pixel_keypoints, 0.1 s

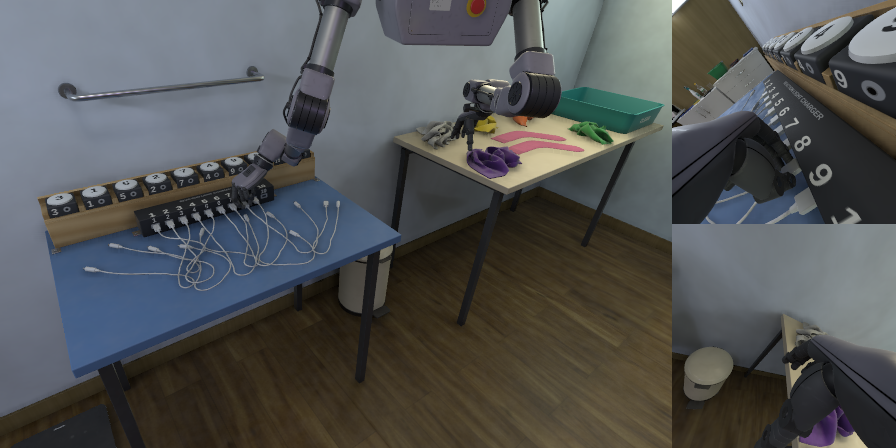R 449 -293 1409, -4 84 54, -18 -53 83, 96, tips 15 -12 123, 26 105 124, 5 106 125, -16 106 122, -40 102 103. L -300 -69 1313, -7 85 52, 81 -25 52, 11, tips 13 -33 124, 21 -58 125, 5 -58 125, -12 -43 56, -28 -40 51. Base. Camera 695, 4 -84 -54

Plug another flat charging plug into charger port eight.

R632325500 L406415504411465502406467506t507463481i498520491m500519490r500501501l500501501 B500500500
